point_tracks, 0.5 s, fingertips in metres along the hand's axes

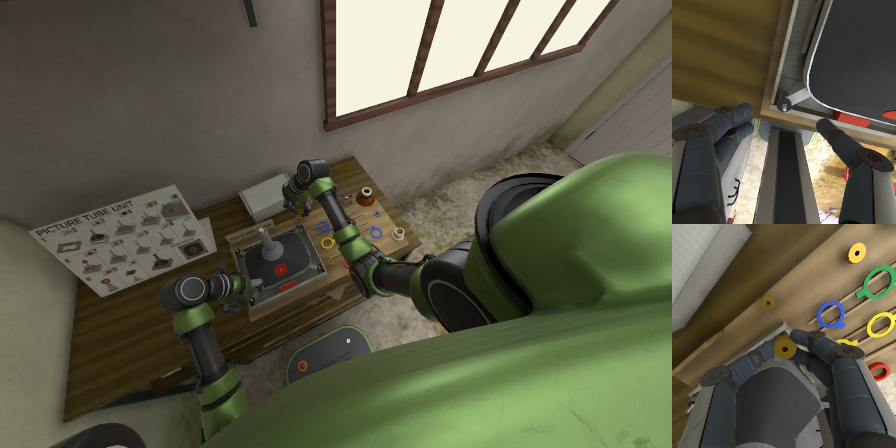R -139 -48 869, 0 52 86, 100 8 -5, 14, tips 0 -17 145, 12 15 147, -12 13 146. L -280 235 711, 0 53 85, 80 -51 31, 70, tips 0 45 146, 12 -42 147, -12 -41 147. Base. Camera 1640, 0 -52 -85
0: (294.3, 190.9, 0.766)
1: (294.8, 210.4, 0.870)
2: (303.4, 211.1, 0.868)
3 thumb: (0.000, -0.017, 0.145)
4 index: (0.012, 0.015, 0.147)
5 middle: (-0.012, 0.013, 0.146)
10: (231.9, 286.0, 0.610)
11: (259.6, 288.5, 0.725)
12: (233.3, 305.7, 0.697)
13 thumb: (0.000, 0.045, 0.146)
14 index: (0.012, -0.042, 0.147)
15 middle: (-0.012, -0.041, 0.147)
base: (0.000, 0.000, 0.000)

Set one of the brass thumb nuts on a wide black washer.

0: (289.3, 197.2, 0.748)
1: (292.1, 216.8, 0.850)
2: (297.3, 217.1, 0.849)
3 thumb: (0.000, -0.008, 0.142)
4 index: (0.012, 0.006, 0.144)
5 middle: (-0.012, 0.005, 0.143)
10: (231.9, 285.8, 0.610)
11: (254.3, 291.8, 0.720)
12: (238.9, 302.0, 0.703)
13 thumb: (0.000, 0.024, 0.146)
14 index: (0.012, -0.026, 0.147)
15 middle: (-0.012, -0.026, 0.147)
